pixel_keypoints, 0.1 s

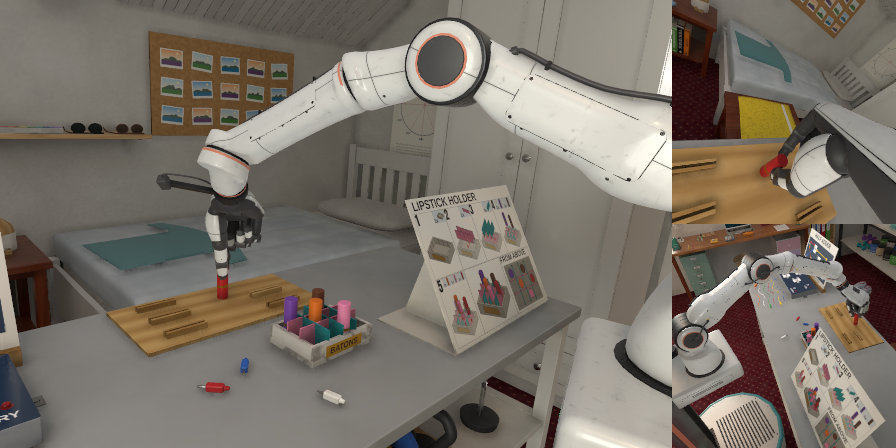R -241 91 1025, -7 96 27, -10 -28 96, 7, tips 21 46 177, 22 87 178, 9 62 100, -14 57 89, -30 56 80. Base. Camera 432, 7 -97 -24

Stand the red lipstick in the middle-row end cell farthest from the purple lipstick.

R388481500387564503389559497t501505499i501496499m500500497r500500496l500501497 B500500500
